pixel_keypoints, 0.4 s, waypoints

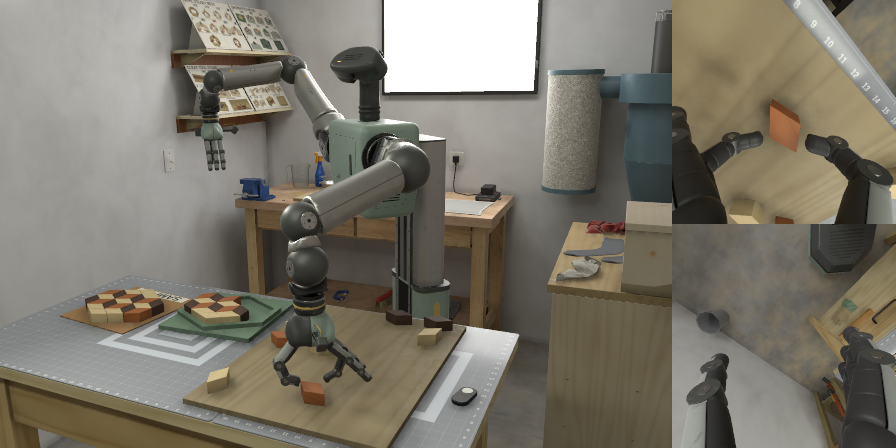R -442 -219 2213, 2 97 23, 33 21 -92, 126, tips 0 -75 145, 23 74 147, 0 74 147, -23 74 147. L -45 301 1161, 2 97 23, -98 7 -19, 43, tips 0 31 129, 23 -102 129, 0 -29 131, -23 -102 130. Base. Camera 1570, -2 -97 -23

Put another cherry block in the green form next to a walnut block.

R375359500 L473657502462747503488742501t500494500m500505500r500500500 B500500500
